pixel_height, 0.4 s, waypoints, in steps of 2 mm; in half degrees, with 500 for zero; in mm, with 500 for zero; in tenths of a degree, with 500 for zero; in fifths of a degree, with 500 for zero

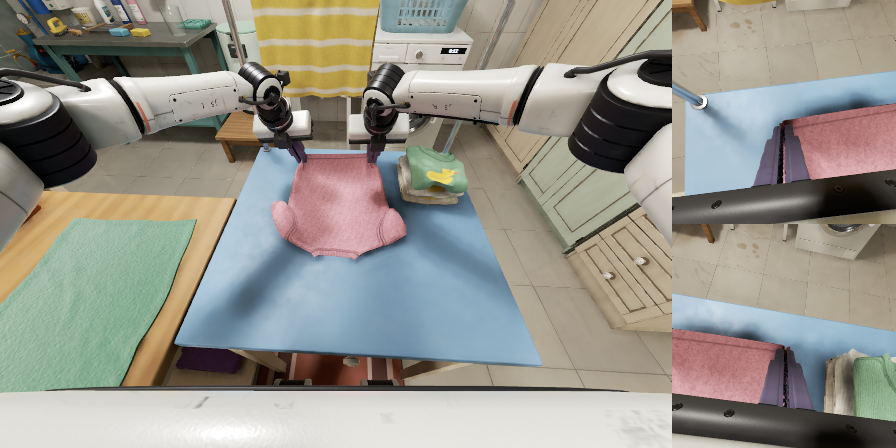R 104 389 545, 7 87 49, 100 -5 -5, 3. L -101 398 556, 14 89 43, 99 -12 -8, 4. Base. Head 0 52. Camera 1228, 0 79 61, 100 0 0

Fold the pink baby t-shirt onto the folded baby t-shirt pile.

R367153425504503490497 L300157414494505477502 B500500500
